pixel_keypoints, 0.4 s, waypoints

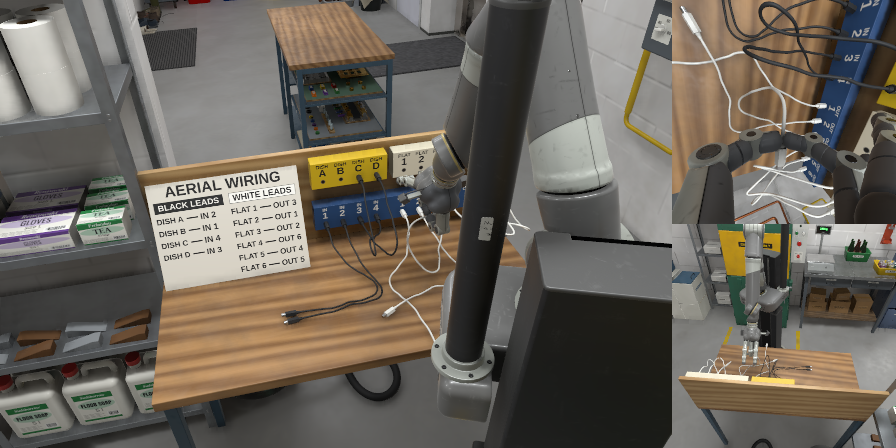R 230 -21 1260, -4 45 89, -30 -85 42, 0, tips 0 -14 159, 30 115 165, 0 9 161, -30 116 164. Base. Camera 944, -4 -80 -59

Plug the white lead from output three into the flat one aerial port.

R606448505591487506587477504t500504498i500500501m500494496r500499500 B500500500
